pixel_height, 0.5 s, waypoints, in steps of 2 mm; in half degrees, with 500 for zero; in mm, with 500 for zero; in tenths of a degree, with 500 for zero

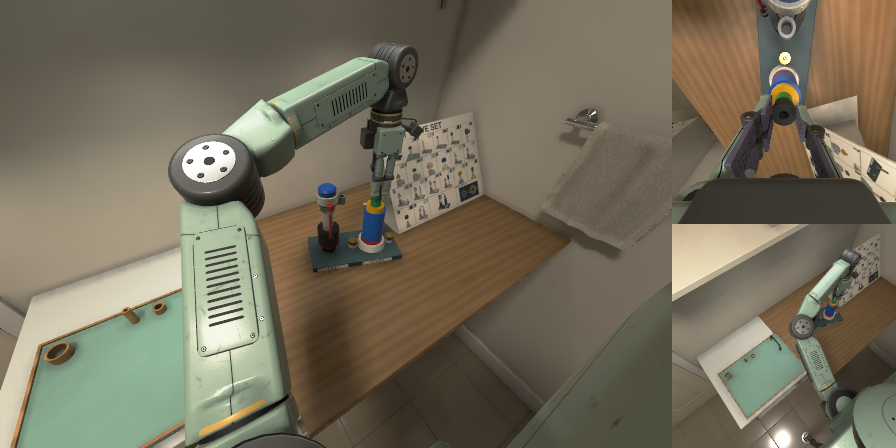R 100 326 533, 0 100 0, -23 0 97, 28. Base. Camera 1342, 0 64 76, 100 0 0

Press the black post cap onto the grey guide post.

R376192496500500500491
